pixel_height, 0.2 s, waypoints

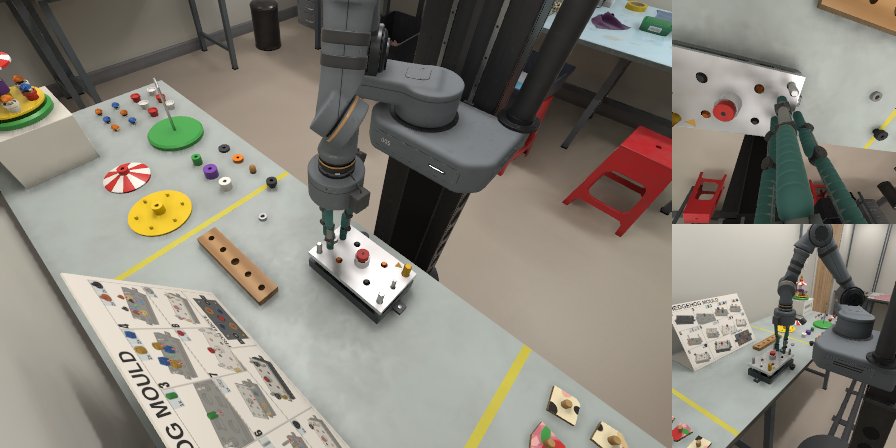R 13 583 439, 0 100 0, -98 0 -22, 28. Base. Camera 657, 3 78 63, 100 -3 0

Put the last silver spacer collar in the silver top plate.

R332231089
